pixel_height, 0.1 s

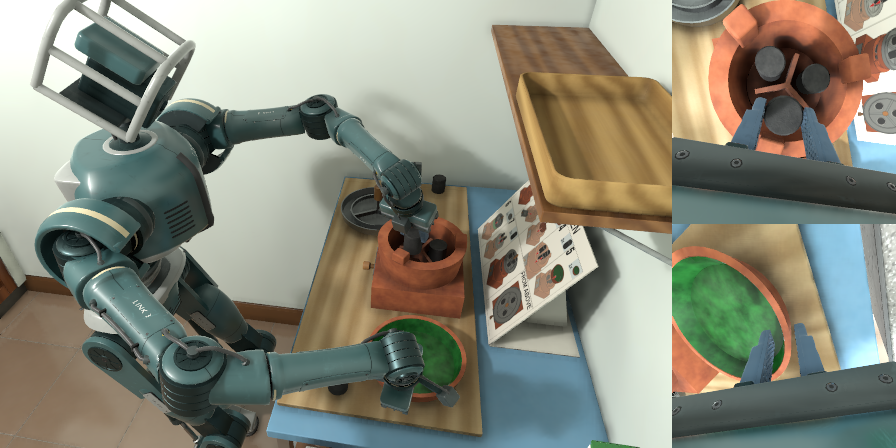R 114 801 522, 13 93 34, -32 36 -87, 24. L 164 677 839, 24 91 35, 83 0 -56, 40. Base. Camera 876, -1 61 79, 100 2 0

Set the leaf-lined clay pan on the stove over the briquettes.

R402392052500499500500 L412241172500500500490 B500500500
